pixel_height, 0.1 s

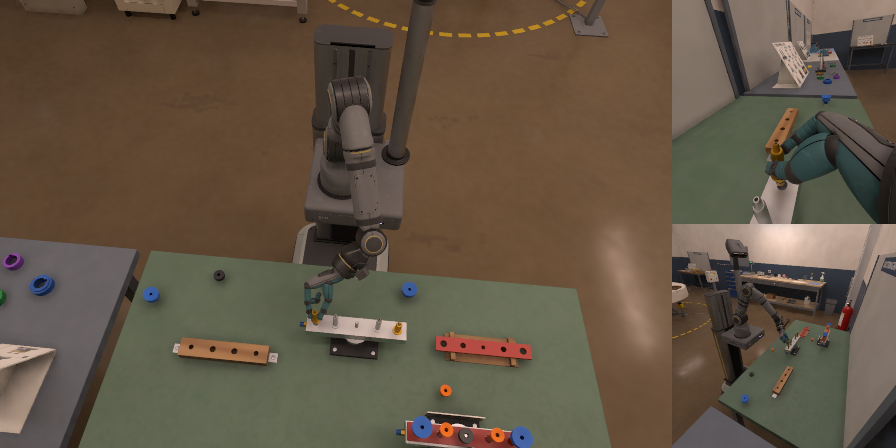R -35 971 383, -11 64 -76, -99 0 15, 3, tips 13 28 105, 13 49 107, 5 38 55. Base. Camera 1109, 1 84 55, 100 -1 0

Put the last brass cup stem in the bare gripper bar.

R314314133504500504497t501510497i501490497m500500500 B500500500
